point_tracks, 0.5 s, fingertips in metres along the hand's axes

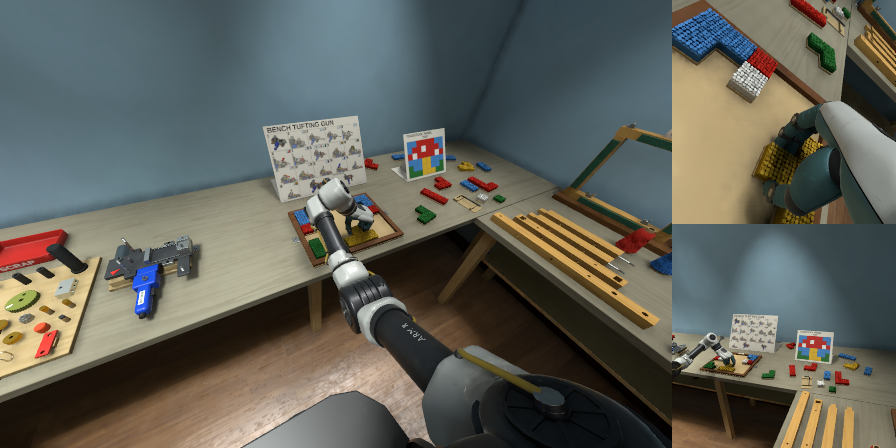R 76 20 812, -5 73 69, 90 -26 34, 35, tips 15 20 124, 24 70 125, 7 70 125, -10 43 56, -22 42 51. Base. Head -26 38. Camera 600, 5 -72 -69
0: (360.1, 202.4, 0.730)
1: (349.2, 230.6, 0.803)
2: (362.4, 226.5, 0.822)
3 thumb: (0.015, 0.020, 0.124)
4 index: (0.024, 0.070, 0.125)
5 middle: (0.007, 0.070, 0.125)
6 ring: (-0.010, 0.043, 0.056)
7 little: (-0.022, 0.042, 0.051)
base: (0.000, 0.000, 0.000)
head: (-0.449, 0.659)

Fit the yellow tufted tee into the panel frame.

0: (360.1, 202.3, 0.730)
1: (347.6, 231.0, 0.800)
2: (364.0, 225.9, 0.824)
3 thumb: (0.015, 0.015, 0.124)
4 index: (0.024, 0.078, 0.125)
5 middle: (0.007, 0.078, 0.126)
6 ring: (-0.010, 0.040, 0.060)
7 little: (-0.022, 0.041, 0.054)
